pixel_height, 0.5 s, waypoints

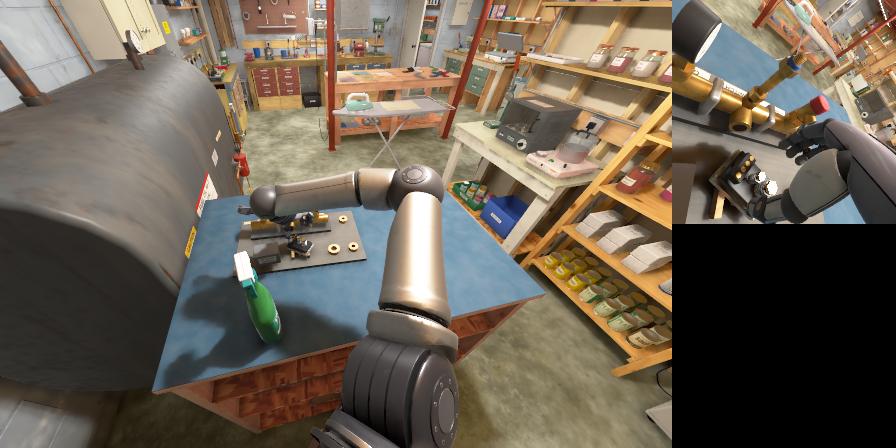R -112 480 481, 0 100 0, 44 0 90, 59, tips 13 4 104, 18 75 105, 3 75 105, -11 75 102. Base. Head -57 43. Camera 576, 0 69 73, 100 0 0

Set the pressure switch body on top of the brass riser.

R298242044500501501501t500499501i500500500m500500500r500499501 B500500500 E501500
